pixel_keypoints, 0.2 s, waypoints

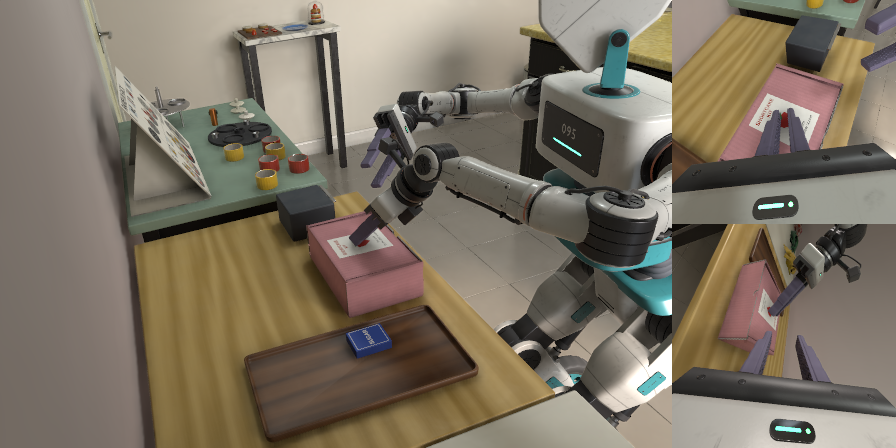R 80 -111 1221, -42 70 -58, -43 -71 -55, 45. L 48 23 1128, -46 49 74, 61 -43 66, 14. Base. Camera 673, -8 -87 -49

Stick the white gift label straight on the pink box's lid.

R552367505539434505528400505 L555468499528508499518519499
